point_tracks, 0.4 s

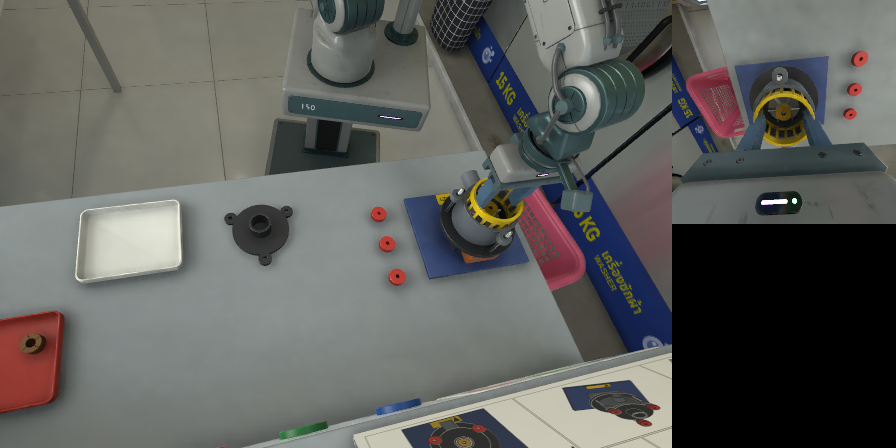R 260 -40 630, -10 45 89, -97 13 -18, 53. Camera 1463, 11 -46 -88
0: (539.7, 153.1, 0.523)
1: (517.4, 195.6, 0.636)
2: (476.6, 201.1, 0.623)

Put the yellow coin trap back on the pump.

0: (527.9, 165.5, 0.549)
1: (509.6, 204.2, 0.662)
2: (468.1, 210.0, 0.648)
